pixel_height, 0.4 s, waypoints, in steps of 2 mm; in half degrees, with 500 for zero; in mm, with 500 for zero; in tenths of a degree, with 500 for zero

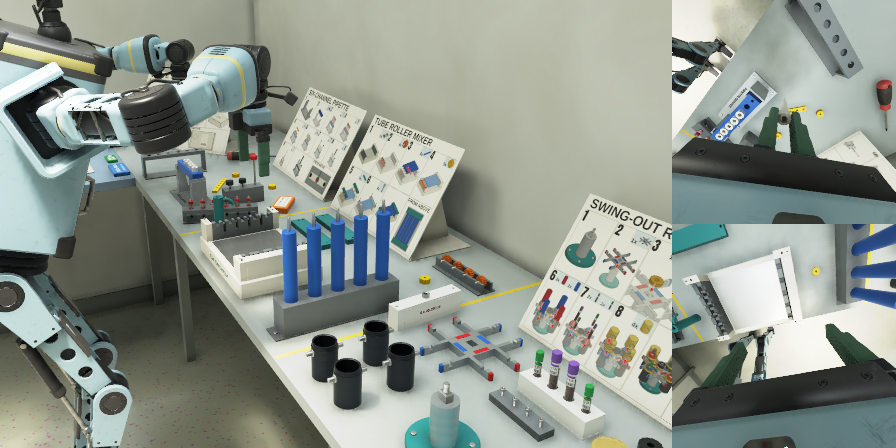R -174 415 1353, 0 100 0, 45 0 -89, 110. L -471 490 2063, -1 100 0, 50 0 86, 17. Base. Camera 1508, 0 38 93, 100 0 0

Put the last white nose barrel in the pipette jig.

R253162546 L181123511499552500483 B500500500
